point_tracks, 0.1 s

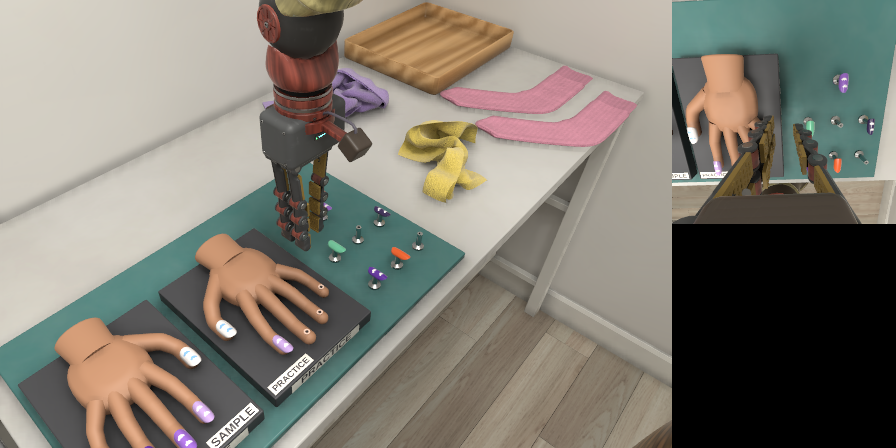R -40 0 703, -2 74 68, 67 -49 55, 25. Camera 586, 2 -73 -68
0: (303.3, 147.9, 0.622)
1: (292.8, 231.7, 0.690)
2: (316.8, 214.9, 0.715)

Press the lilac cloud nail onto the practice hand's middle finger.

0: (312.4, 123.9, 0.659)
1: (301.7, 205.2, 0.729)
2: (324.2, 189.9, 0.754)
